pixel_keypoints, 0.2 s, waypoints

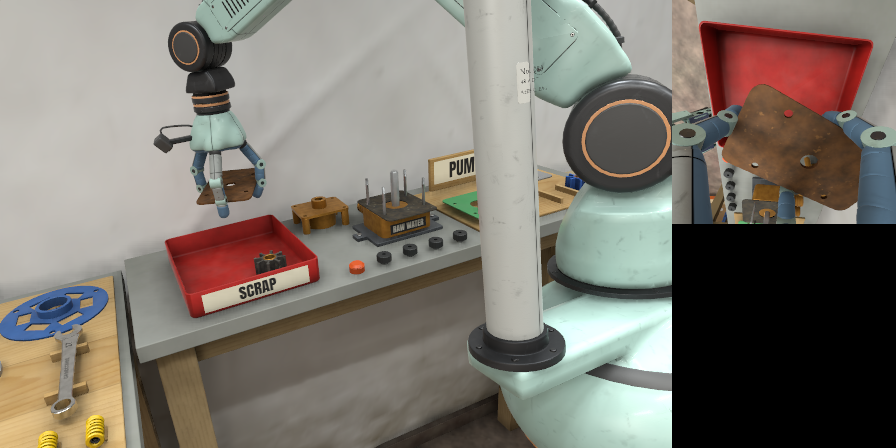R -185 -45 879, 10 92 37, -1 -37 93, 88, tips 0 -55 148, 41 29 146, -42 29 146. Base. Camera 408, -9 -92 -38

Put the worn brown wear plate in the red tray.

R371383502374499511392469494t500506500i491497500m510495500 B500500500
